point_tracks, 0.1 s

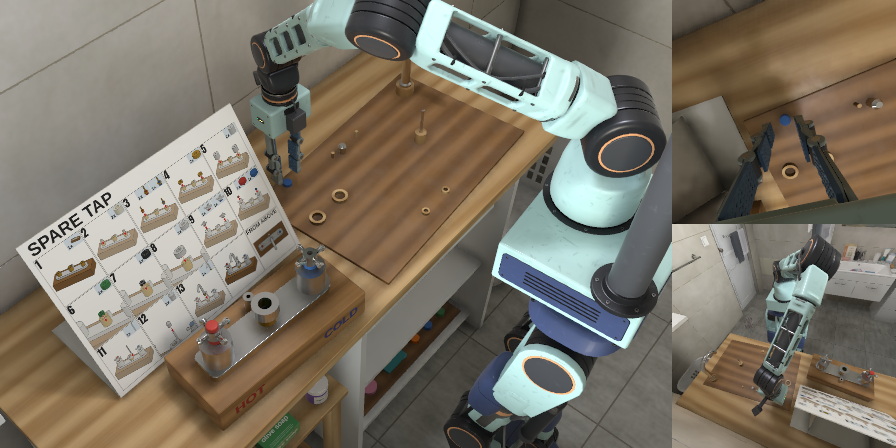R -98 -109 1486, 1 65 76, 71 -54 45, 34. Base. Camera 1126, -1 -65 -76
0: (280.9, 120.1, 1.394)
1: (274.1, 173.7, 1.474)
2: (294.8, 159.6, 1.498)
base: (0.000, 0.000, 0.000)

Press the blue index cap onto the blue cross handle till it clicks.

0: (281.2, 123.4, 1.402)
1: (274.5, 176.6, 1.481)
2: (295.1, 162.5, 1.506)
